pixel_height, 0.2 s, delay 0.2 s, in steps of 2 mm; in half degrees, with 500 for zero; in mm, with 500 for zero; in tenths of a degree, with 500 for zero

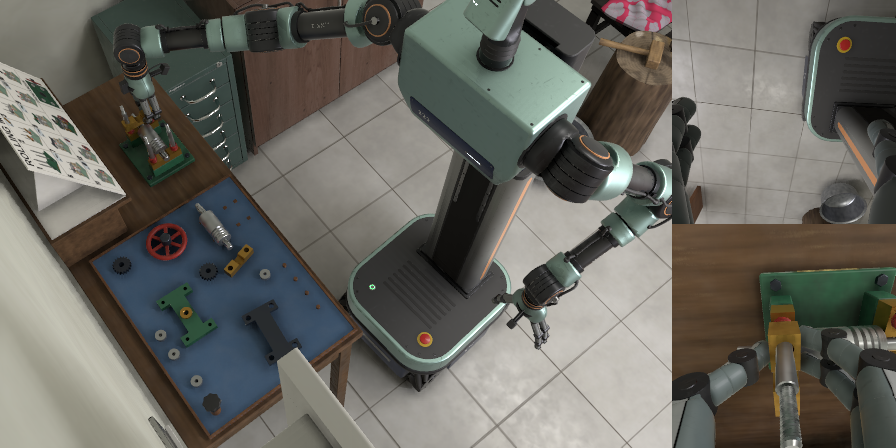R -449 1540 1113, -4 100 -7, 62 -3 -78, 16, tips 0 -16 145, 12 16 146, -12 17 146. L 492 1732 631, 0 100 0, -67 0 74, 126, tips 0 75 145, 12 -74 147, -12 -74 147. Base. Camera 2446, 2 89 46, 100 -2 0

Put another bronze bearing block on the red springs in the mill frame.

R145111453500500500508t500495501i500505500m500505500 L518320357 B500500500
